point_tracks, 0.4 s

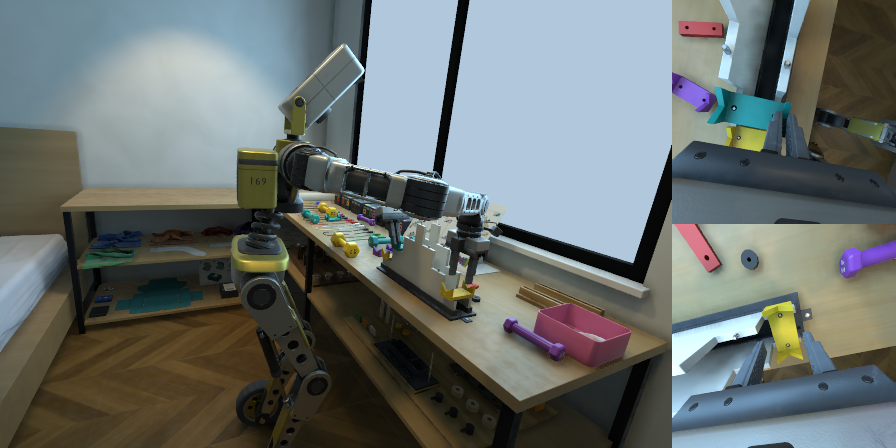R 354 146 949, -8 96 25, 41 26 -87, 52. L 206 60 1155, 11 98 -13, -91 4 -42, 7. Base. Camera 471, 8 -96 -25
0: (467.2, 234.0, 0.918)
1: (450.6, 269.5, 0.980)
2: (469.2, 279.5, 0.917)
10: (390.2, 206.4, 1.171)
11: (391.4, 240.5, 1.149)
12: (397.9, 240.0, 1.161)
base: (0.000, 0.000, 0.000)

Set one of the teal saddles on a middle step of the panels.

0: (467.3, 234.0, 0.918)
1: (450.6, 269.5, 0.980)
2: (469.2, 279.5, 0.917)
10: (390.4, 206.6, 1.172)
11: (389.8, 240.9, 1.147)
12: (399.5, 240.2, 1.164)
